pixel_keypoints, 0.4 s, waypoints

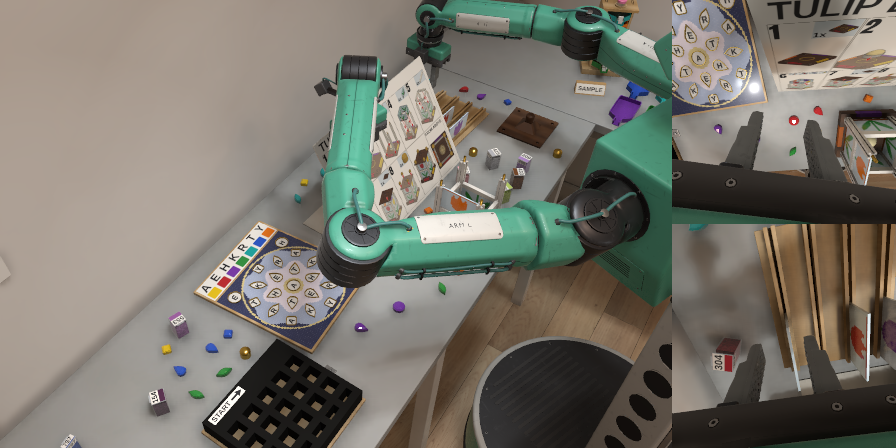R 243 -391 1827, 1 68 73, 78 46 -44, 38. L 44 -127 1373, 1 69 72, 77 -46 44, 40. Base. Camera 1176, -1 -68 -73

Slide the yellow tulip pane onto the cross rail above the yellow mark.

R586251504576303501587312506 L521337500 B500500500
